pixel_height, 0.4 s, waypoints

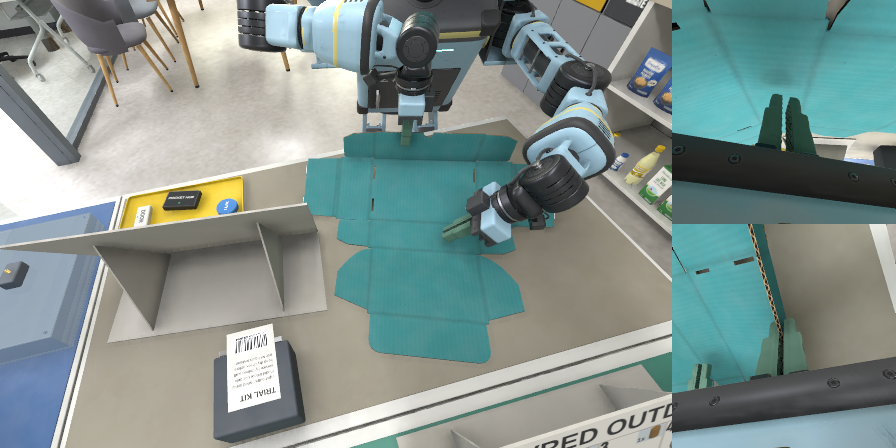R 127 459 598, 0 100 0, 13 0 99, 2. L 201 550 396, -58 80 15, -31 -4 -95, 6. Base. Camera 587, -5 78 62, 100 7 0

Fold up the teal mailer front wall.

R402154066501500499498 L488205076502484490569 B500500500
